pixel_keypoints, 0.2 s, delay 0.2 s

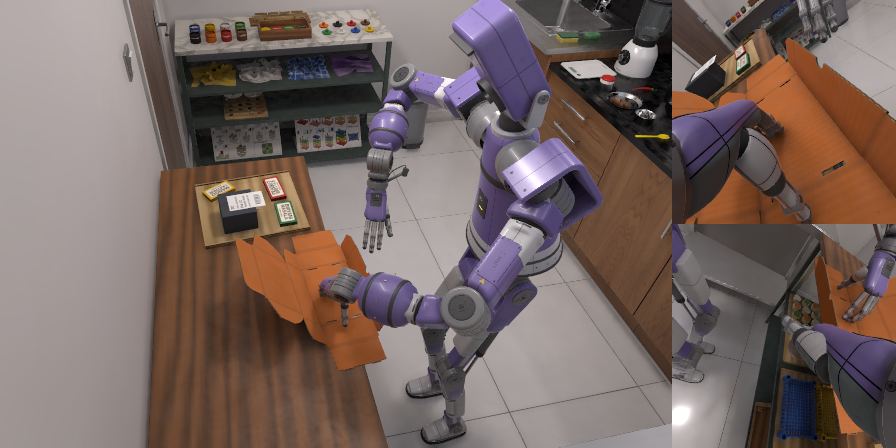R 132 7 1695, -1 57 82, -13 81 -57, 28, tips 56 104 74, 26 141 100, 4 153 102, -18 145 97. L 5 231 1482, -2 77 64, 33 61 -72, 96, tips 15 12 123, 21 -105 125, 4 -106 125, -13 -107 122. Base. Camera 2030, 2 -74 -67

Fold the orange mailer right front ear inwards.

R527457510523475513524498513i500503496m500500501r500501500 L502580503509648501495604502t501500500i500498499m500506502r500500500 B500500500
